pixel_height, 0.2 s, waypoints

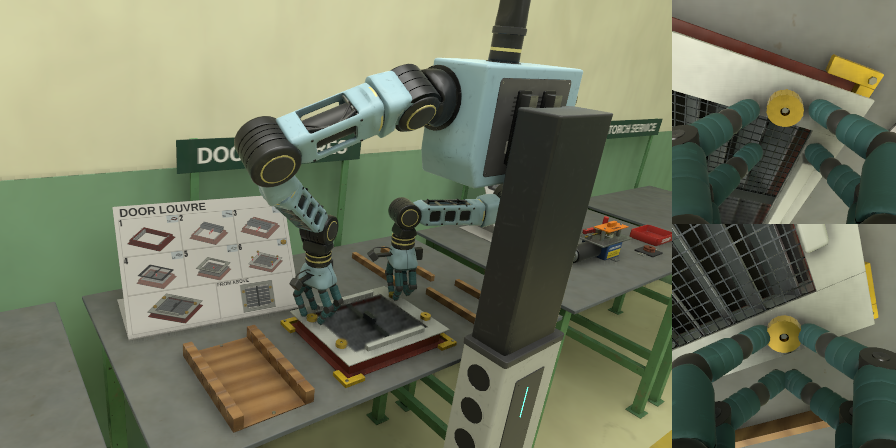R 224 628 1204, 8 100 1, -21 0 98, 17, tips 18 -16 131, 19 17 131, -19 6 127, -19 -5 127. L 10 627 1070, 5 100 6, -80 0 60, 33, tips 19 25 131, 19 -25 131, -19 -24 131, -19 24 131. Base. Camera 685, 3 35 94, 100 -9 0

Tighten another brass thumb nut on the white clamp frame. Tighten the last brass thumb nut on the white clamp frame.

R399292057500524500485t500515494i500476489m500490495r500510495 L316311058500500500501t500500500i500500500m500500500r500500500 B500500500
